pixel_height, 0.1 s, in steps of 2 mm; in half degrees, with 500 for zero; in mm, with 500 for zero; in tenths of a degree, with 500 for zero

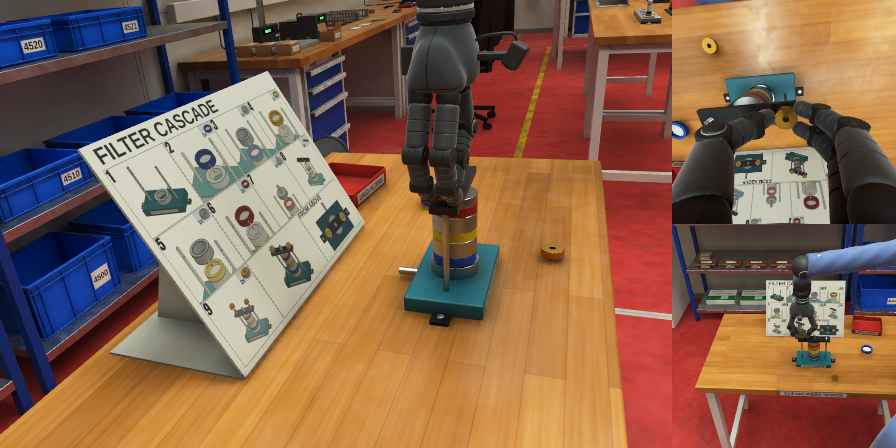R 110 241 637, 0 100 0, -49 0 -87, 23, tips 0 -23 177, 15 22 178, -15 23 178. Base. Camera 1254, -4 41 91, 100 9 0

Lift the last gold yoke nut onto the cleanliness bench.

R445178507500451500484t500508497i500493497m500493498 B500500500
